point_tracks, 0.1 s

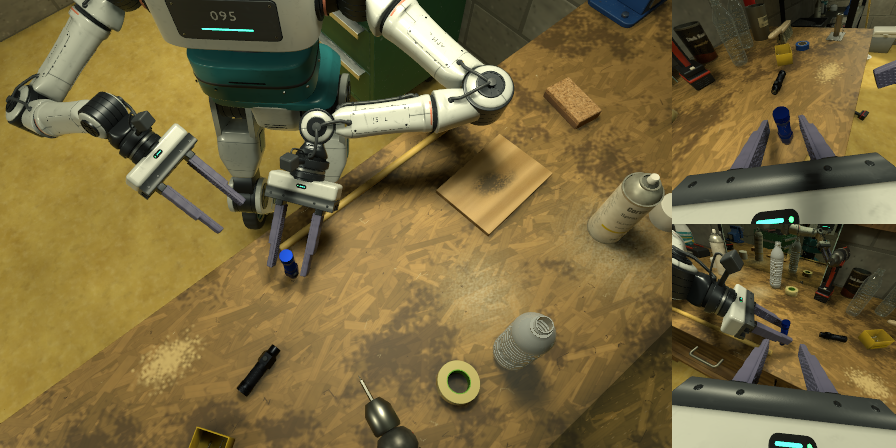R -195 -20 907, 74 62 24, -54 77 -34, 54. L -88 75 945, -21 96 19, -95 -25 18, 54. Camera 934, -6 -43 -90
0: (170.9, 168.4, 0.879)
1: (238.4, 196.2, 0.920)
2: (213.1, 227.9, 0.895)
10: (300.7, 201.2, 0.922)
11: (269.4, 258.2, 0.952)
12: (306.7, 268.6, 0.938)

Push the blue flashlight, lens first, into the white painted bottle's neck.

0: (170.9, 168.3, 0.879)
1: (238.5, 196.2, 0.920)
2: (213.1, 227.9, 0.895)
10: (300.8, 201.3, 0.922)
11: (279.4, 261.1, 0.948)
12: (296.7, 265.9, 0.942)
